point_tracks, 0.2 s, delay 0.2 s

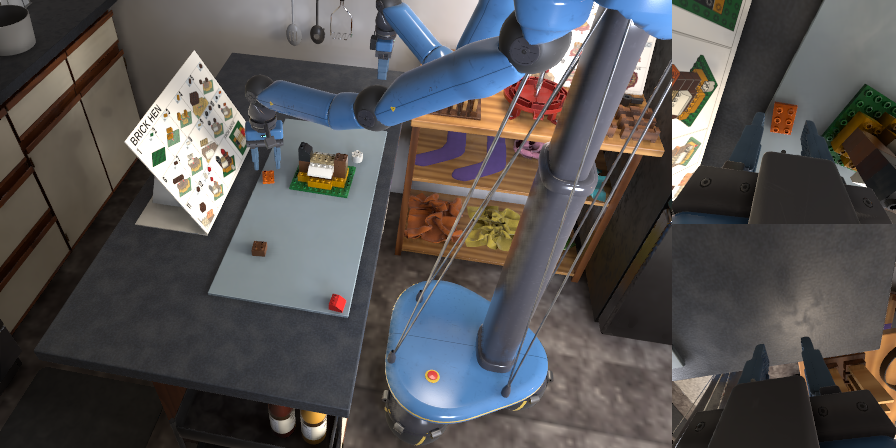R 151 -490 1785, -2 70 71, 18 -70 69, 41. L -186 -164 1499, -2 71 71, 99 -6 9, 46. Base. Camera 1910, 2 -71 -71
0: (384.9, 35.3, 1.700)
1: (380.8, 75.4, 1.764)
2: (383.2, 65.8, 1.806)
10: (262.7, 125.2, 1.414)
11: (278.4, 161.5, 1.502)
12: (253.7, 162.8, 1.496)
base: (0.000, 0.000, 0.000)

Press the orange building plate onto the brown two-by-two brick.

0: (385.1, 35.3, 1.700)
1: (380.9, 75.4, 1.764)
2: (383.3, 65.8, 1.806)
10: (263.1, 127.2, 1.419)
11: (278.6, 163.2, 1.506)
12: (253.9, 164.5, 1.500)
